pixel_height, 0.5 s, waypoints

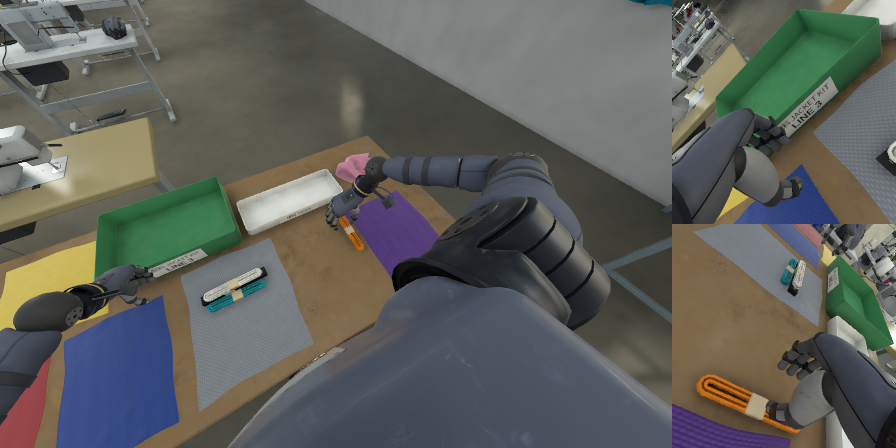R 28 633 429, -1 100 0, -92 0 -39, 42, tips 15 18 125, 21 75 125, 4 75 125, -12 76 122, -28 78 109. L -508 596 190, 0 100 0, 34 0 -94, 44, tips 15 -18 124, 21 -77 126, 4 -76 125, -13 -77 122, -27 -79 109. Base. Head -40 56. Camera 699, 0 83 56, 100 0 0

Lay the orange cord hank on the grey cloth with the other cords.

R348225037500493499501t500500500i500500500m500500500r500500500l500500500 L145289102500500500501t500500500i500500500m500500500r500500500l500500500
